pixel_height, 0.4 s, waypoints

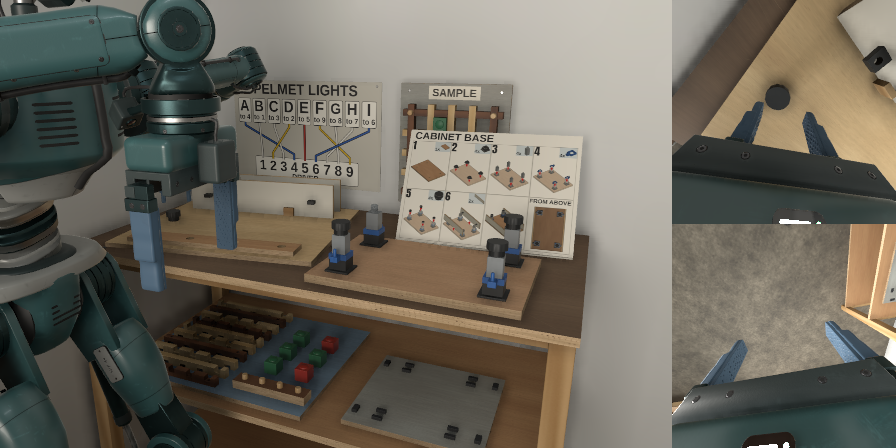R -140 189 531, 0 100 0, 37 0 93, 110. L -444 383 1554, 0 100 -1, 97 0 23, 56. Base. Camera 462, 0 29 96, 100 0 0

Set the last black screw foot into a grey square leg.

R193255273500500500500 L172196078500500500500 B501500500
